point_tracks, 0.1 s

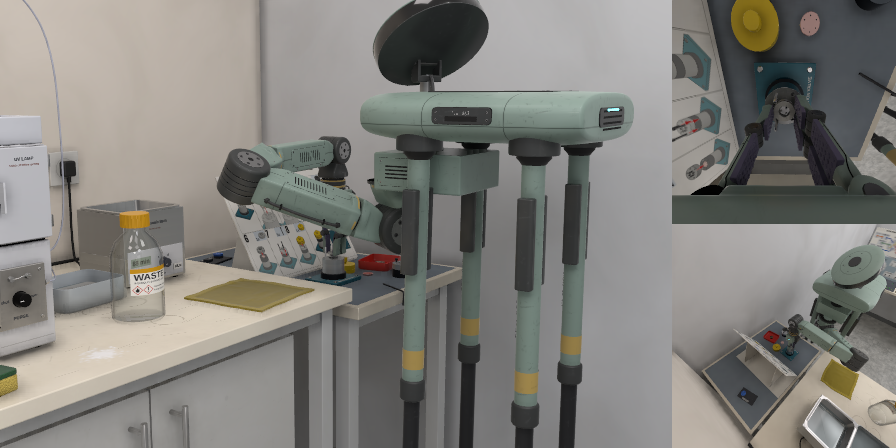R -8 58 2016, 0 99 17, 81 10 -58, 26. Base. Camera 477, 0 -99 -16
0: (332.0, 198.9, 1.996)
1: (324.7, 244.6, 2.029)
2: (339.3, 246.7, 2.003)
base: (0.000, 0.000, 0.000)

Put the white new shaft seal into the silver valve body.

0: (332.0, 201.2, 1.997)
1: (325.6, 247.0, 2.029)
2: (338.4, 248.9, 2.005)
